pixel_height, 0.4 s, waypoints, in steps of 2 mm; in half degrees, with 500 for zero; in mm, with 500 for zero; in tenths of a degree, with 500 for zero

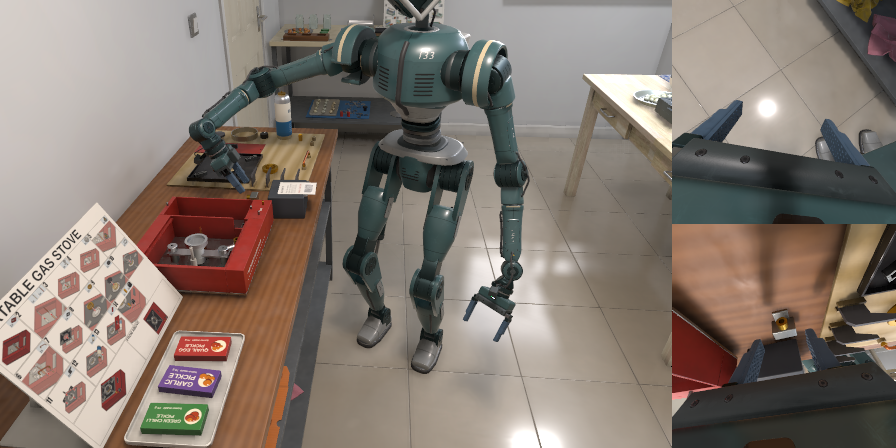R -303 753 1442, 50 87 -2, 4 0 100, 58. L 455 1150 1206, -41 84 -34, -61 2 79, 110. Base. Camera 1618, 0 53 85, 100 1 0

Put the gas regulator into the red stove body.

R251197408500498501500 L480326234
